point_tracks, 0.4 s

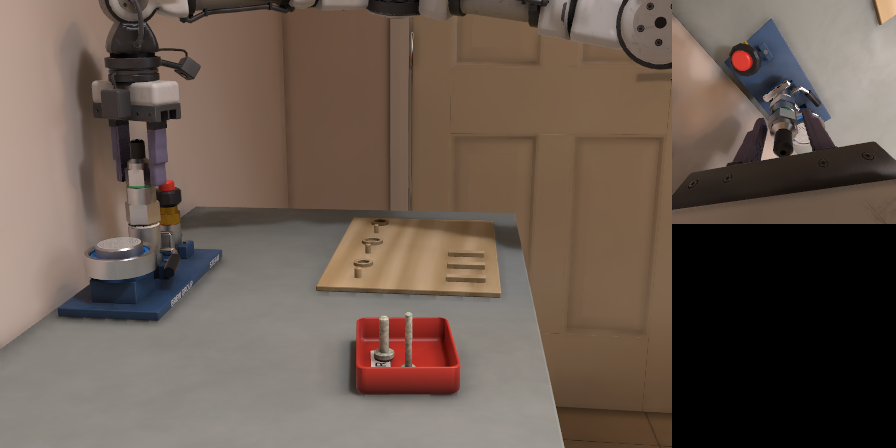R -257 -66 1056, 1 97 25, 85 12 -51, 50. Base. Camera 360, -2 -97 -26
0: (133.4, 80.6, 1.026)
1: (121.1, 170.6, 1.074)
2: (159.8, 175.3, 1.039)
base: (0.000, 0.000, 0.000)

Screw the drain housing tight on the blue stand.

0: (132.8, 80.0, 1.026)
1: (112.7, 174.5, 1.044)
2: (166.6, 170.2, 1.068)
